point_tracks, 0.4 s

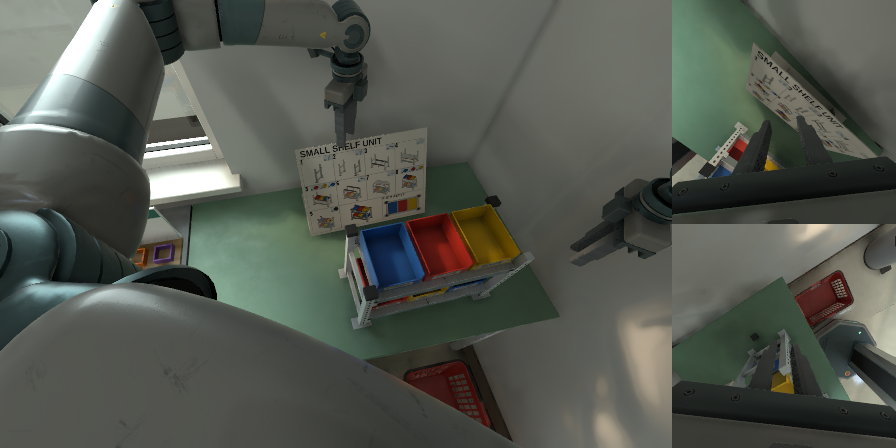R 510 62 601, 0 52 85, -47 75 -46, 23. L 25 -234 759, 1 52 85, 45 -76 46, 43. Base. Head 27 58. Camera 870, 0 -53 -85
0: (628.3, 222.5, 0.499)
1: (579.2, 244.6, 0.611)
2: (577.6, 261.0, 0.591)
10: (345.4, 93.2, 0.657)
11: (349.5, 127.2, 0.773)
12: (339.2, 141.9, 0.744)
base: (0.000, 0.000, 0.000)
head: (0.467, 1.013)

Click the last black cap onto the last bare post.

0: (619.2, 212.2, 0.511)
1: (577.7, 237.0, 0.621)
2: (566.7, 250.5, 0.604)
10: (344.9, 93.0, 0.657)
11: (348.9, 127.0, 0.774)
12: (338.5, 141.7, 0.744)
